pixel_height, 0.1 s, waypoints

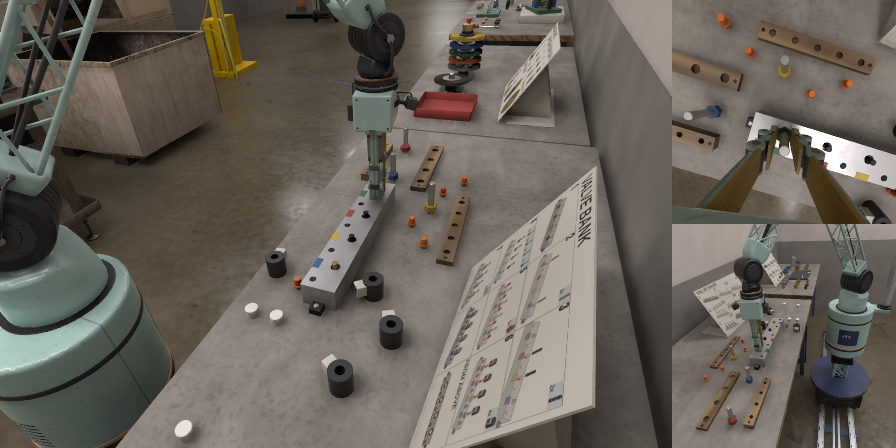R 64 505 840, 0 100 0, -23 0 -97, 26. Base. Camera 582, -4 59 81, 100 7 0

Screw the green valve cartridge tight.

R377186076500563500474 B500500500
